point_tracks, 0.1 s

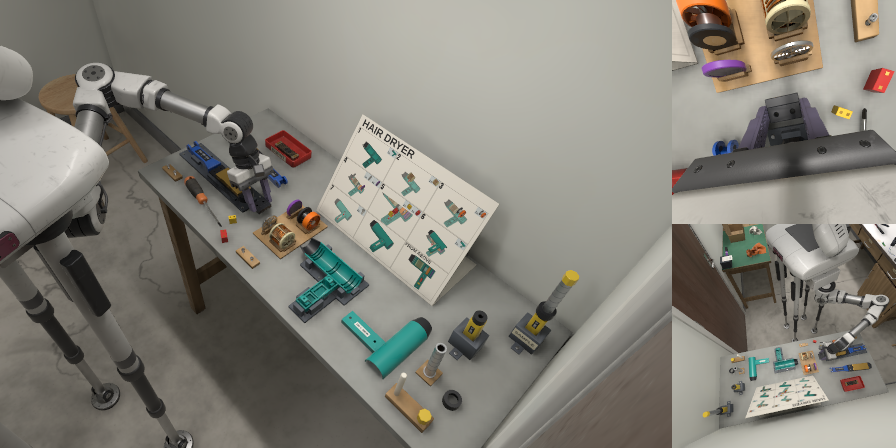R -208 -59 1340, 17 81 56, -72 49 -49, 43. Base. Camera 1021, 7 -66 -75
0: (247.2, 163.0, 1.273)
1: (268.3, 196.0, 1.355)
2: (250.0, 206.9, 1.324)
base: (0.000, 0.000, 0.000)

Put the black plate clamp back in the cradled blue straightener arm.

0: (240.7, 151.3, 1.265)
1: (261.4, 185.7, 1.347)
2: (244.6, 195.4, 1.319)
